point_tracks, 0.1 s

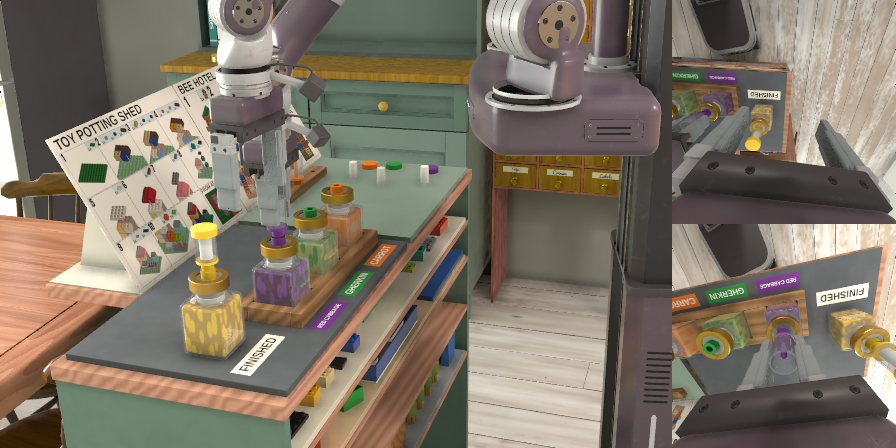R -92 -17 1447, 5 93 36, -36 35 -86, 31. L -105 -46 1191, 3 93 36, -48 33 -81, 94. Base. Camera 1534, -4 -93 -36
0: (268.9, 136.6, 1.403)
1: (281.6, 206.6, 1.469)
2: (267.8, 218.0, 1.425)
10: (245.3, 93.0, 1.148)
11: (226.0, 200.6, 1.145)
12: (275.8, 173.4, 1.238)
base: (0.000, 0.000, 0.000)

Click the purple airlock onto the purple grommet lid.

0: (270.0, 145.4, 1.408)
1: (281.2, 216.0, 1.468)
2: (270.6, 225.0, 1.435)
10: (245.0, 93.3, 1.148)
11: (225.8, 200.9, 1.145)
12: (275.6, 173.7, 1.237)
